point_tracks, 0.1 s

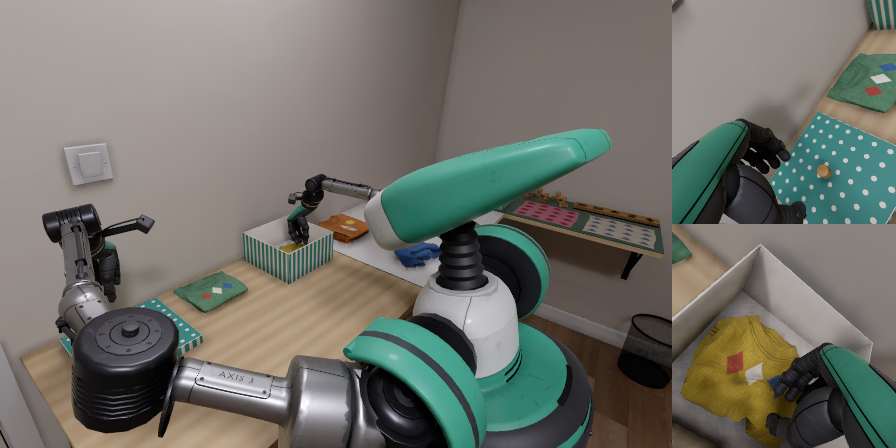R -121 57 1247, 16 96 24, -77 -4 63, 20, tips 15 29 125, 21 64 125, 4 64 125, -13 64 122, -28 67 109. L -470 134 752, -5 91 41, 45 38 -81, 46, tips 15 -16 124, 21 -78 125, 4 -78 125, -12 -78 122, -28 -80 109. Base. Camera 648, 5 -91 -41
0: (294.2, 206.1, 1.218)
1: (304.6, 239.8, 1.234)
2: (296.4, 239.1, 1.260)
3: (0.015, 0.029, 0.125)
4: (0.021, 0.064, 0.125)
5: (0.004, 0.064, 0.125)
6: (-0.013, 0.064, 0.122)
7: (-0.028, 0.067, 0.109)
10: (98.8, 235.3, 0.703)
11: (110.7, 295.1, 0.725)
12: (112.5, 278.5, 0.778)
13: (0.015, -0.016, 0.124)
14: (0.021, -0.078, 0.125)
15: (0.004, -0.078, 0.125)
16: (-0.012, -0.078, 0.122)
17: (-0.028, -0.080, 0.109)
base: (0.000, 0.000, 0.000)

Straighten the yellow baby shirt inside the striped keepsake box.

0: (294.1, 207.6, 1.220)
1: (304.5, 241.2, 1.237)
2: (296.3, 240.4, 1.262)
10: (98.7, 235.3, 0.703)
11: (110.6, 295.1, 0.725)
12: (112.4, 278.5, 0.778)
16: (-0.012, -0.077, 0.122)
